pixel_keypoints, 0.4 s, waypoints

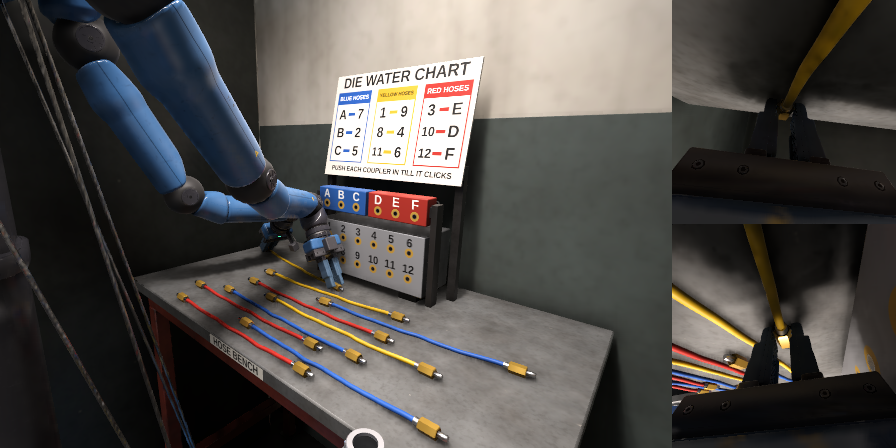R -3 155 962, 32 92 -21, 78 -13 61, 18. L -243 79 1280, -45 56 69, -78 13 -61, 18. Base. Camera 384, 1 -97 -22

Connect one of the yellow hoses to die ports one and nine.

R481501482493565490499563480 L442485482429515490434514481 B500500500
